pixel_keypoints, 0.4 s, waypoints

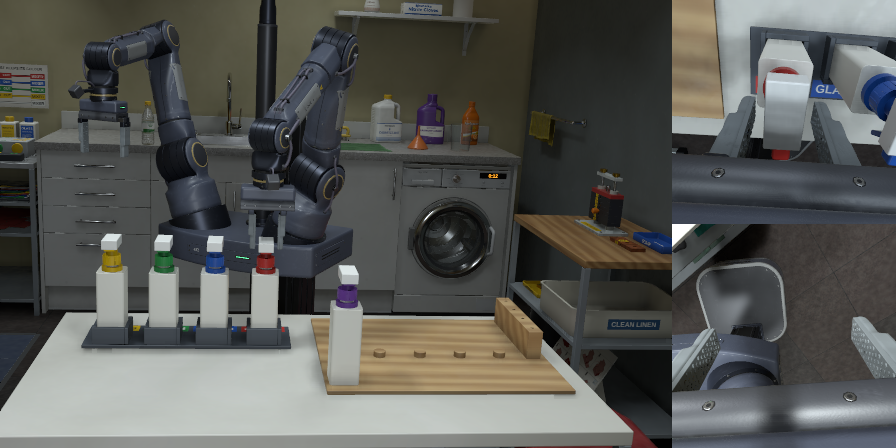R -565 -181 1959, -5 97 22, -91 -13 39, 110. L -145 39 1677, -5 97 22, -99 -3 -10, 46. Base. Camera 635, 5 -97 -22

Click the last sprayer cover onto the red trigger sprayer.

R268314500291392500248385500 L434432499407515497455518500 B500500500
